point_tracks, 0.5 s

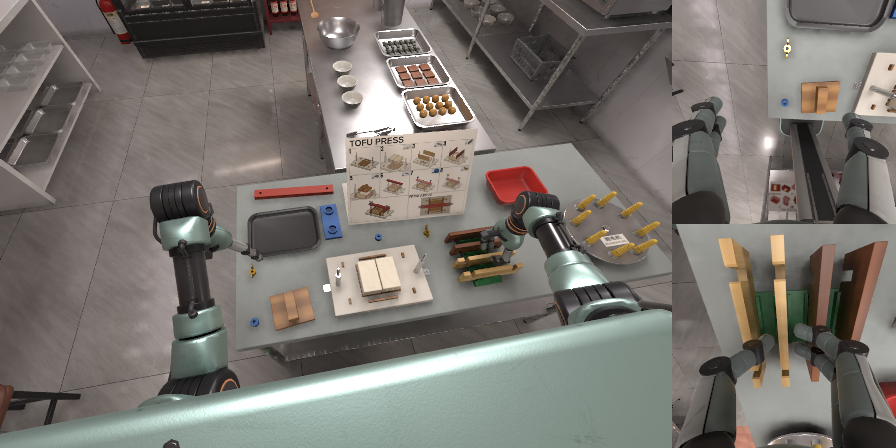R 469 84 887, 0 53 85, -17 -84 52, 21, tips 0 -19 145, 12 19 146, -12 19 146. L -259 89 689, 0 53 85, 99 -14 9, 126, tips 0 75 145, 12 -74 147, -12 -74 147. Base. Camera 1689, 0 -53 -85
0: (510.0, 230.6, 0.785)
1: (492.9, 256.7, 0.877)
2: (486.9, 244.7, 0.898)
3: (0.000, -0.019, 0.145)
4: (0.012, 0.019, 0.146)
5: (-0.012, 0.019, 0.146)
10: (205.7, 235.7, 0.587)
11: (256.1, 255.9, 0.696)
12: (192.9, 265.6, 0.683)
13: (0.000, 0.075, 0.145)
14: (0.012, -0.074, 0.147)
15: (-0.012, -0.074, 0.147)
base: (0.000, 0.000, 0.000)

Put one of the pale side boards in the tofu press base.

0: (505.3, 235.2, 0.806)
1: (489.2, 260.3, 0.897)
2: (483.3, 248.4, 0.918)
3: (0.000, -0.020, 0.145)
4: (0.012, 0.018, 0.146)
5: (-0.012, 0.019, 0.147)
10: (205.7, 235.5, 0.587)
11: (256.2, 255.8, 0.696)
12: (192.9, 265.5, 0.683)
